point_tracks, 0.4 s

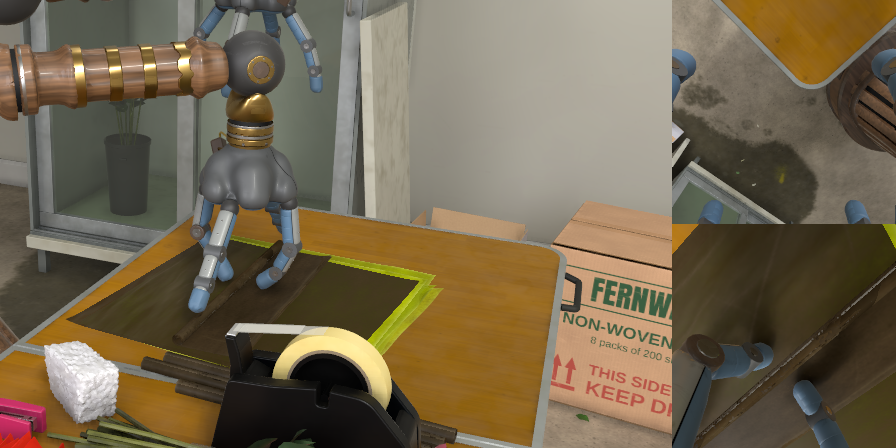R -122 65 1255, -7 94 35, 95 17 -27, 34, tips 0 -27 179, 146 0 158, 0 26 179, -146 0 158. L -138 -248 1550, -7 93 35, -27 32 -91, 195, tips 0 110 179, 110 0 179, 0 -110 179, -110 0 179. Camera 525, 6 -94 -35
0: (247.2, 186.6, 1.214)
1: (225.8, 267.6, 1.263)
2: (262.9, 274.8, 1.248)
3: (0.000, -0.027, 0.179)
4: (0.146, 0.000, 0.158)
5: (0.000, 0.026, 0.179)
6: (-0.146, 0.000, 0.158)
10: (254.6, 0.4, 1.508)
11: (227.7, 85.9, 1.453)
12: (273.6, 63.2, 1.648)
13: (0.000, 0.110, 0.179)
14: (0.110, 0.000, 0.179)
15: (0.000, -0.110, 0.179)
16: (-0.110, 0.000, 0.179)

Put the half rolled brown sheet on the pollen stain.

0: (247.2, 184.0, 1.213)
1: (225.4, 265.0, 1.262)
2: (263.2, 272.4, 1.247)
5: (0.000, 0.028, 0.179)
10: (254.5, 0.2, 1.508)
11: (227.7, 85.8, 1.452)
12: (273.5, 63.1, 1.648)
